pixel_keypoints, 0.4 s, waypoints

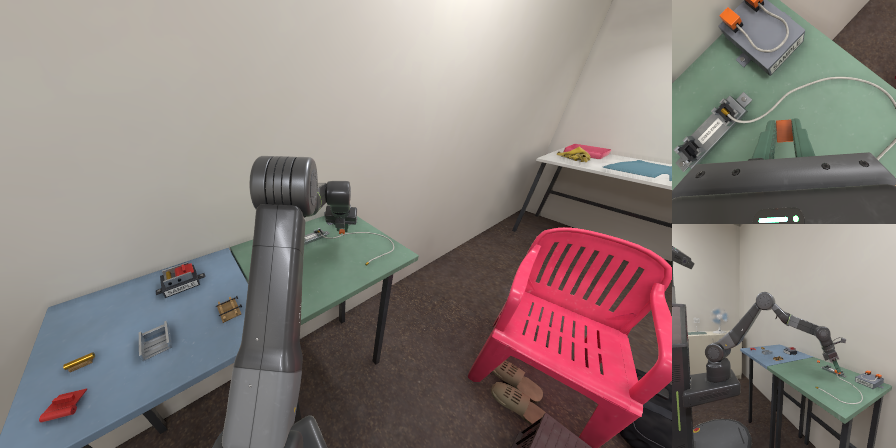R 25 17 975, 6 51 86, 99 8 -12, 21. Base. Camera 591, 0 -86 -52

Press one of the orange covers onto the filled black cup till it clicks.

R496477534485499524491497540
